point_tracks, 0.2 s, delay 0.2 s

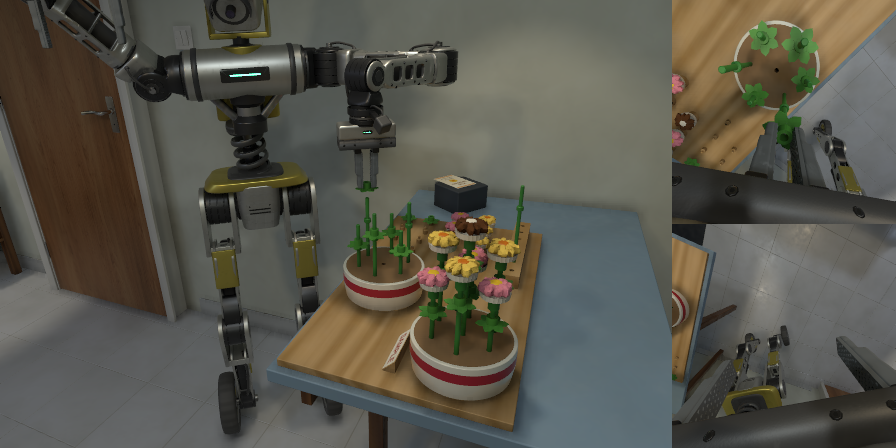R -432 -317 827, 4 92 40, -98 12 -16, 110. L 63 -88 988, 4 91 40, -99 8 -7, 16. Base. Camera 572, -4 -92 -40
0: (64.5, -41.6, 0.780)
1: (123.0, 35.8, 0.838)
2: (42.2, 39.9, 0.817)
10: (364.6, 121.6, 0.940)
11: (357.0, 180.8, 0.987)
12: (374.4, 179.5, 0.989)
base: (0.000, 0.000, 0.000)

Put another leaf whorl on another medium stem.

10: (365.0, 133.3, 0.948)
11: (358.8, 191.4, 0.996)
12: (373.3, 190.3, 0.998)
